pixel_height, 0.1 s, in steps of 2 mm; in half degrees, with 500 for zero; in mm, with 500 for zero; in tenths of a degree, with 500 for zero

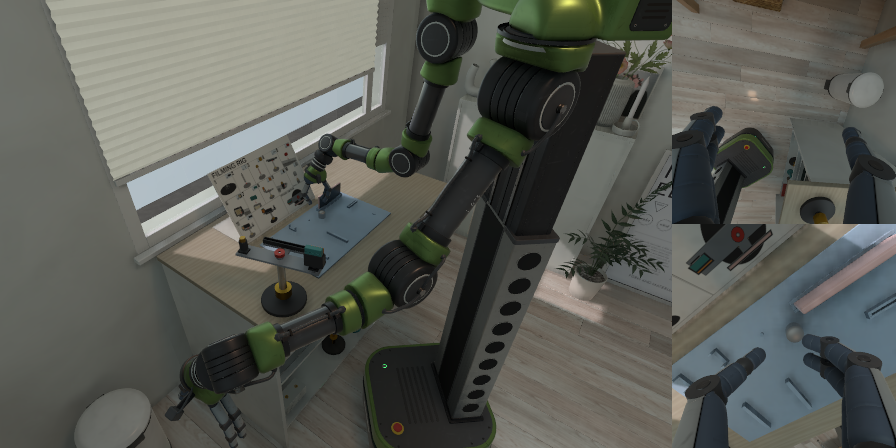R -69 904 1353, 3 100 2, 91 -4 41, 40, tips 0 -29 146, 12 28 147, -12 29 147. L -243 782 406, -9 99 -4, -84 -6 54, 126, tips 0 75 145, 12 -74 147, -12 -74 147. Base. Camera 1803, 1 60 80, 100 -1 0

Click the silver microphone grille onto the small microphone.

R320203438500502501501t500500500i500501500m500500500 L208414510 B500500500
